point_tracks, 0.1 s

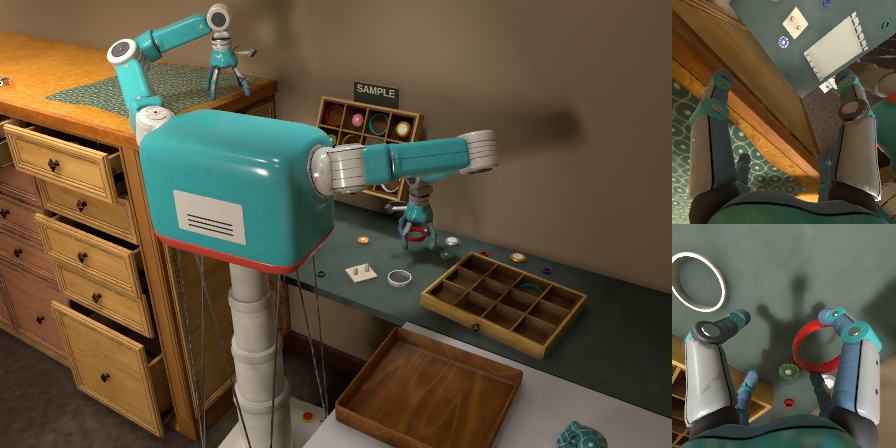R 243 46 1809, 1 87 50, 70 -37 61, 96, tips 0 -54 123, 55 0 123, 0 56 123, -54 0 123. L -330 -407 1838, 2 87 50, 90 20 -38, 126, tips 0 73 123, 73 0 123, 0 -73 123, -73 0 123. Base. Camera 1021, -2 -87 -50
0: (418.2, 202.9, 1.750)
1: (403.9, 245.8, 1.774)
2: (427.8, 231.1, 1.845)
3: (0.000, -0.054, 0.123)
4: (0.055, 0.000, 0.123)
5: (0.000, 0.056, 0.123)
6: (-0.054, 0.000, 0.123)
10: (222.0, 49.2, 1.778)
11: (246.7, 91.9, 1.810)
12: (206.8, 86.4, 1.866)
13: (0.000, 0.073, 0.123)
14: (0.073, 0.000, 0.123)
15: (0.000, -0.073, 0.123)
16: (-0.073, 0.000, 0.123)
base: (0.000, 0.000, 0.000)

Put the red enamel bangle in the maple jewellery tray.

0: (433.3, 205.1, 1.718)
1: (418.7, 248.7, 1.742)
2: (441.3, 233.9, 1.813)
4: (0.052, 0.000, 0.124)
5: (0.000, 0.053, 0.123)
10: (222.1, 49.3, 1.778)
11: (246.8, 92.0, 1.809)
12: (206.8, 86.4, 1.866)
